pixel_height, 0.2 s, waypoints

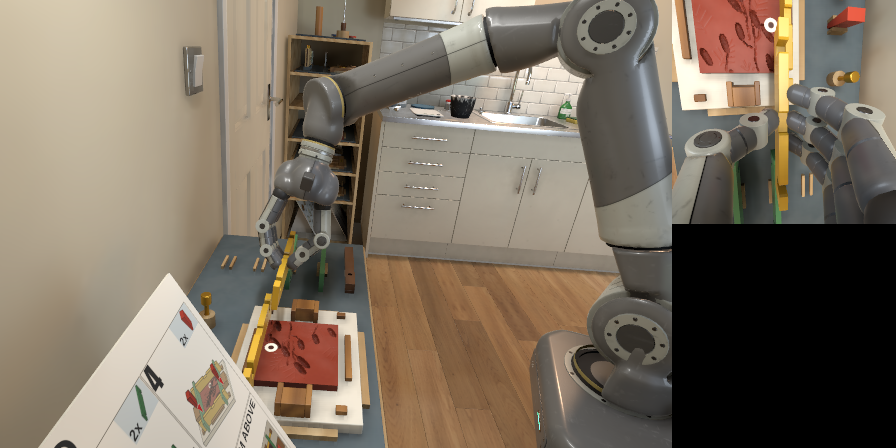R -60 355 657, -22 93 -31, -98 -20 8, 4, tips 0 -16 176, 30 11 178, 0 11 178, -30 11 178. Base. Camera 488, 3 40 92, 100 -8 0

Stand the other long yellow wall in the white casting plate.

R302270128500499499496t500520490i500489495m500489495r500489495 B500500500
